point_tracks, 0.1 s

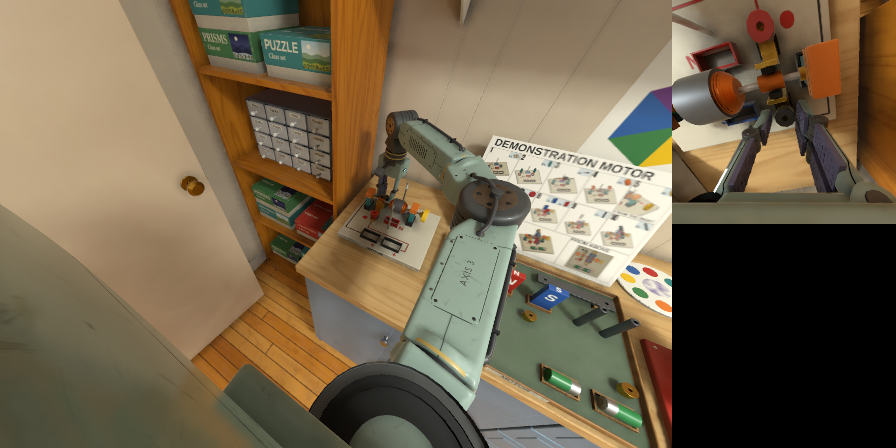R 180 -104 793, 0 69 73, -70 -52 49, 30. Base. Camera 560, 0 -69 -72
0: (392.2, 163.7, 0.706)
1: (391.6, 196.8, 0.781)
2: (380.0, 190.4, 0.805)
base: (0.000, 0.000, 0.000)

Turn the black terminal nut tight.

0: (391.7, 163.9, 0.706)
1: (392.3, 195.8, 0.785)
2: (378.6, 191.7, 0.801)
